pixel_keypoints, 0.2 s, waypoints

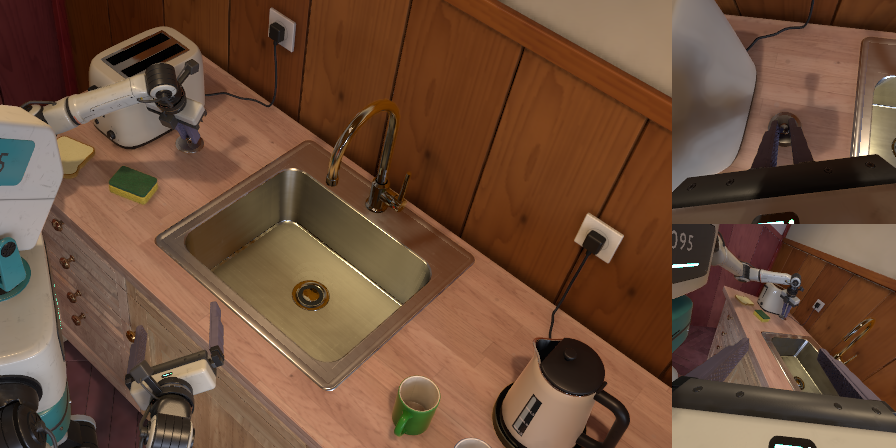R -276 172 1470, -10 -56 82, 95 -31 -10, 128. L -348 -212 2002, 7 34 94, 91 37 -20, 19. Camera 2351, 11 -67 -74

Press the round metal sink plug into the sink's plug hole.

R339718500 L343330497359367498351363497
